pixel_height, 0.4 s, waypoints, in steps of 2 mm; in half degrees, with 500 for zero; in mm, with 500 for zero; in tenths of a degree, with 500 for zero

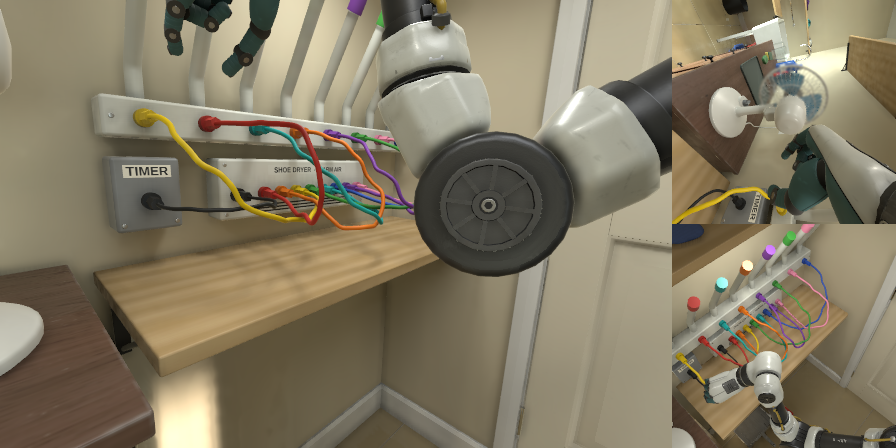R -141 -104 371, -55 74 40, -71 -16 -68, 25, tips 16 19 124, 15 75 125, 7 43 74, -10 40 66, -21 39 59. Base. Camera 979, 1 20 98, 100 -3 0

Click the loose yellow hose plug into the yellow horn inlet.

done
